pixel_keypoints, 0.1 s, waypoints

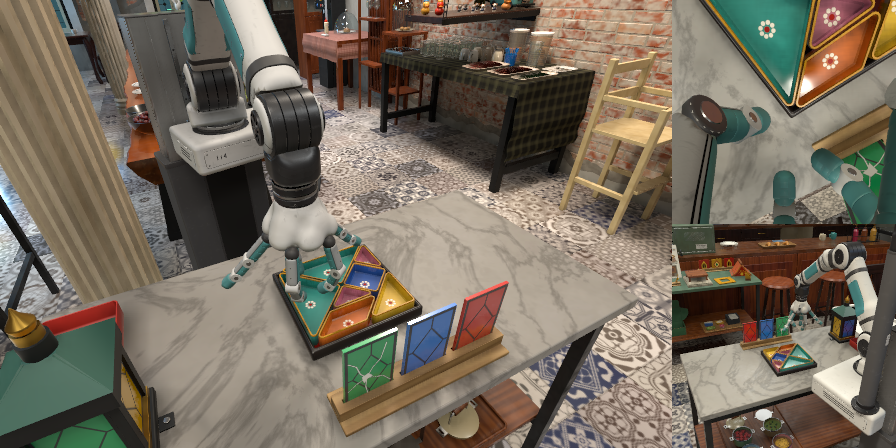R -48 87 572, 3 82 57, 44 50 -75, 43, tips 0 -30 147, 110 -36 132, 18 24 146, -17 24 146, -112 -36 130. Camera 540, -4 -83 -55

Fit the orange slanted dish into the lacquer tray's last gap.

R395492475405567484416609477t500499500i504499496m500500500r500500500l498499498
